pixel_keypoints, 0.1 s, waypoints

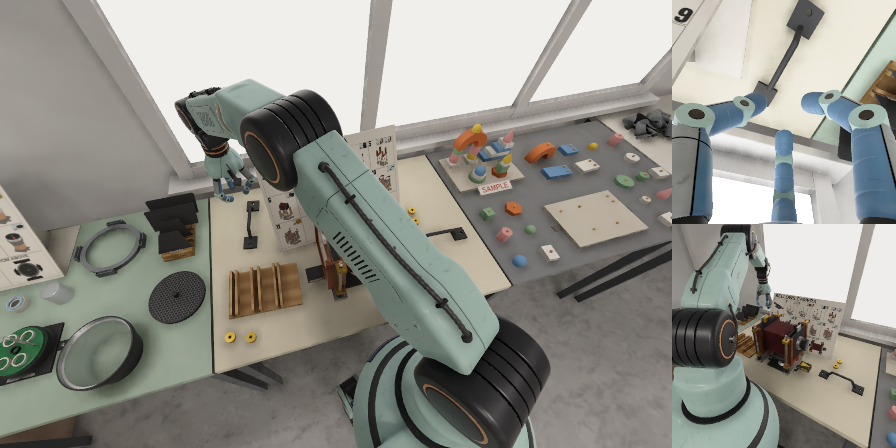R -287 -94 794, 0 56 83, -99 9 -6, 36, tips 0 -26 146, 22 13 147, -22 13 146. Base. Camera 771, 0 -56 -83

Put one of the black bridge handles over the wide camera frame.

R395434586415472576398475576t500500500i500500500m500500500 B500500500
